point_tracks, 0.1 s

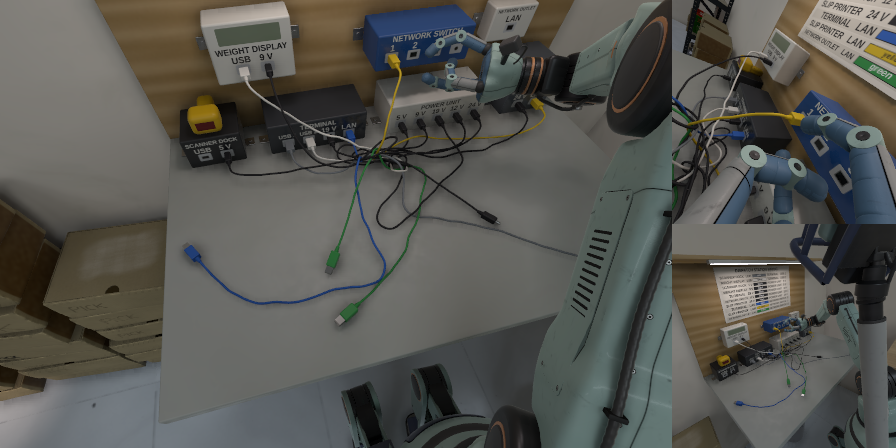R 173 -282 600, -95 -17 25, 28 -83 49, 38, tips 0 28 103, 26 12 145, -21 10 146. Base. Head -15 56. Camera 1371, 0 -56 -83
0: (499.0, 73.8, 0.570)
1: (426.7, 79.6, 0.586)
2: (431.0, 60.8, 0.614)
3: (0.000, 0.028, 0.103)
4: (0.026, 0.012, 0.145)
5: (-0.021, 0.010, 0.146)
base: (0.000, 0.000, 0.000)
head: (-0.259, 0.976)

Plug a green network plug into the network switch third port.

0: (514.6, 75.0, 0.539)
1: (437.6, 92.8, 0.573)
2: (440.3, 68.7, 0.589)
3: (0.000, 0.028, 0.102)
4: (0.021, 0.011, 0.147)
5: (-0.020, 0.011, 0.147)
